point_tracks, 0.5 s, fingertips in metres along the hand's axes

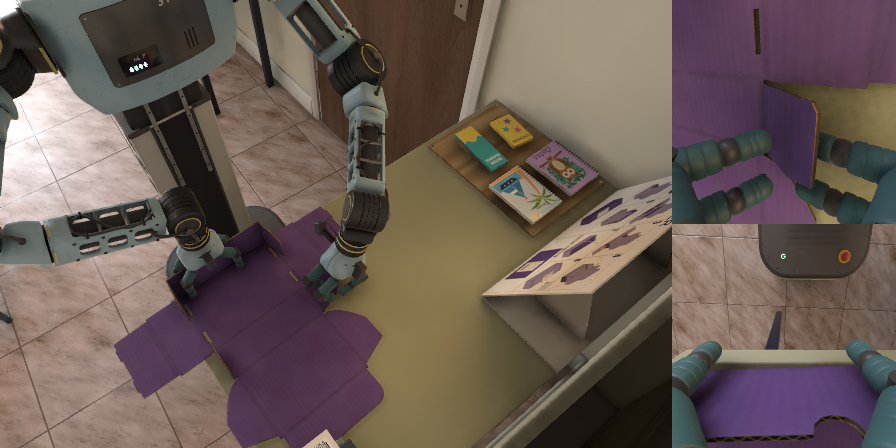R -259 98 1063, 3 53 84, 80 -52 30, 96, tips 19 -56 131, 19 56 131, -19 56 131, -19 -56 131. L -13 139 1022, -29 73 62, 73 -25 64, 16, tips 19 16 109, 19 -16 109, -19 -15 109, -19 16 108. Base. Camera 938, -5 -55 -83
0: (195.6, 241.2, 0.962)
1: (185.8, 285.8, 1.046)
2: (234.3, 255.3, 1.081)
3 thumb: (0.019, -0.056, 0.131)
4 index: (0.019, 0.056, 0.131)
5 middle: (-0.019, 0.056, 0.131)
6 ring: (-0.019, -0.056, 0.131)
10: (346.6, 250.7, 0.947)
11: (334.8, 289.4, 1.033)
12: (321.6, 295.4, 1.010)
13 thumb: (0.019, 0.016, 0.109)
14 index: (0.019, -0.016, 0.109)
15 middle: (-0.019, -0.015, 0.109)
16 ring: (-0.019, 0.016, 0.108)
base: (0.000, 0.000, 0.000)

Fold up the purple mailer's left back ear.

0: (196.6, 244.5, 0.969)
1: (186.3, 287.5, 1.055)
2: (234.5, 256.7, 1.090)
3 thumb: (0.019, -0.056, 0.132)
5 middle: (-0.019, 0.038, 0.133)
6 ring: (-0.019, -0.033, 0.133)
10: (307.0, 271.5, 0.898)
11: (307.5, 305.0, 0.994)
12: (292.1, 314.0, 0.975)
15 middle: (-0.019, -0.016, 0.109)
16 ring: (-0.019, 0.017, 0.109)
